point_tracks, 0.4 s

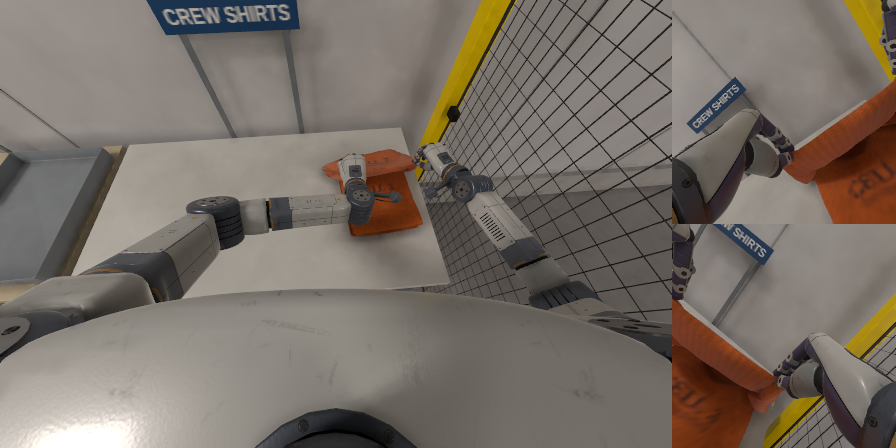R 272 -213 753, -21 -14 97, -28 -94 -19, 0, tips 13 40 124, 22 49 125, 5 51 126, -13 47 122, -28 49 109. L 62 -179 735, -3 -16 99, 4 99 16, 0, tips 15 -39 124, 22 -51 126, 8 -51 126, -13 -47 121, -28 -49 110. Base. Head 0 63. Camera 1626, 0 -45 -89
0: (439.4, 153.9, 0.636)
1: (416.5, 162.6, 0.755)
2: (415.3, 156.7, 0.751)
3: (0.013, 0.040, 0.124)
4: (0.022, 0.049, 0.125)
5: (0.005, 0.051, 0.126)
6: (-0.013, 0.047, 0.122)
7: (-0.028, 0.049, 0.109)
10: (358.8, 165.2, 0.617)
11: (353.8, 171.7, 0.737)
12: (353.7, 165.5, 0.734)
13: (0.015, -0.039, 0.124)
14: (0.022, -0.051, 0.126)
15: (0.008, -0.051, 0.126)
16: (-0.013, -0.047, 0.121)
17: (-0.028, -0.049, 0.110)
base: (0.000, 0.000, 0.000)
head: (0.001, 1.101)

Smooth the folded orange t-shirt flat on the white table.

0: (439.4, 163.5, 0.643)
1: (416.9, 171.0, 0.762)
2: (415.6, 165.2, 0.758)
3: (0.019, 0.076, 0.106)
4: (0.018, 0.029, 0.116)
5: (0.005, 0.040, 0.120)
7: (-0.027, 0.050, 0.109)
10: (359.9, 175.1, 0.624)
11: (354.8, 180.3, 0.744)
12: (354.6, 174.1, 0.741)
13: (0.019, -0.071, 0.107)
14: (0.019, -0.029, 0.115)
15: (0.005, -0.039, 0.119)
head: (0.000, 1.098)
